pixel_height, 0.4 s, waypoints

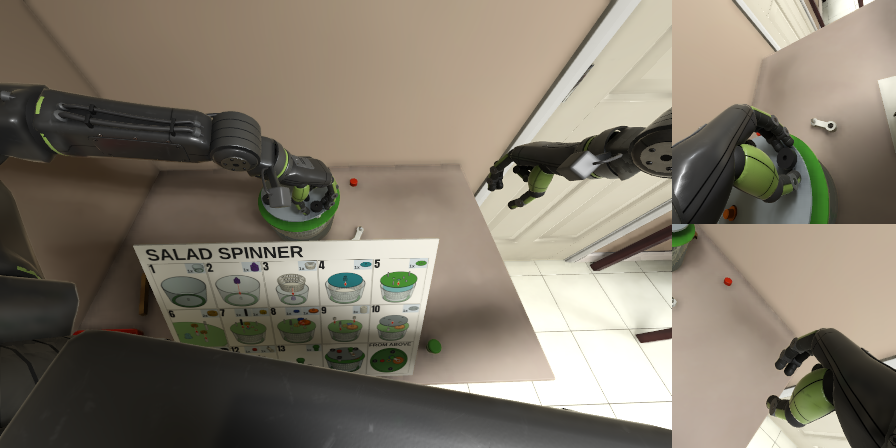R 328 364 315, 0 100 -1, -31 1 95, 33, tips 15 23 124, 24 71 125, 7 70 125, -10 40 66, -21 39 60. L -43 420 329, -1 100 1, -87 0 -49, 31, tips 15 -24 124, 24 -69 126, 7 -70 125, -10 -40 66, -21 -39 59. Base. Head 9 56. Camera 561, 0 83 56, 100 0 0

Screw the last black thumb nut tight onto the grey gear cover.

R504192197500500500501t500500500m500500500r500500500l500500500 L315204142500425499500t500500500m500501500r500500499l500500500 B500500500
